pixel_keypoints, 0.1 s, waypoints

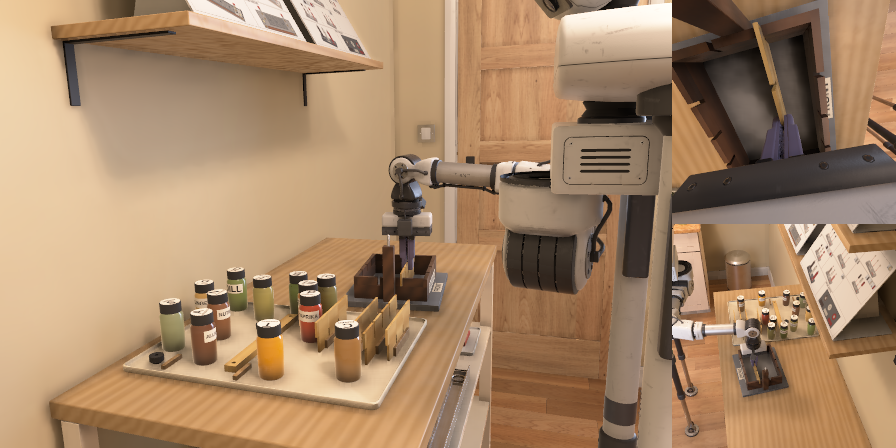R 168 94 1333, 4 98 19, 96 1 -27, 3. Base. Camera 422, -4 -98 -19

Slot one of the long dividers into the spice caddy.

R569483500562558502578558499 B500500500
